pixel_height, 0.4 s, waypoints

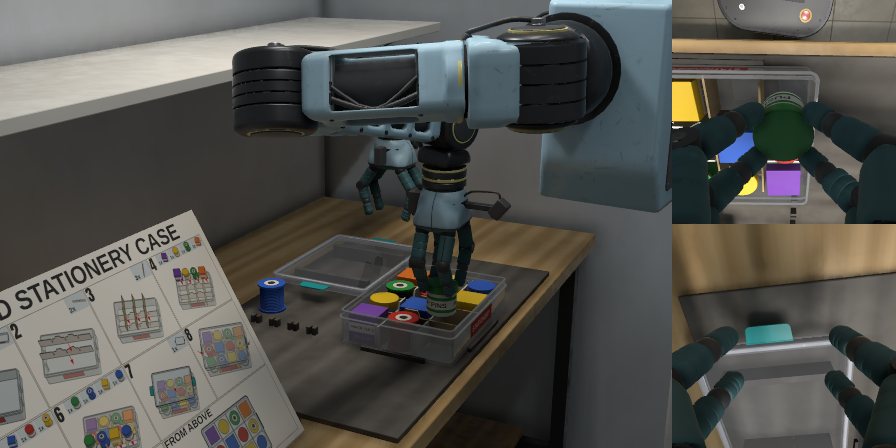R 99 483 1640, 0 100 -1, 83 -1 -56, 61, tips 19 -38 131, 19 38 131, -19 39 131, -19 -39 131. L 142 458 1202, 0 100 0, -47 0 -88, 24, tips 19 20 131, 19 -21 131, -19 -20 131, -19 19 131. Base. Camera 580, 0 30 95, 100 1 0

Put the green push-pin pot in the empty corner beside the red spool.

R387207091501489500501t500500500i500500500m500500500r500500500 L441279122500500500485t500495499i500509497m500509497r500491497 B500500500
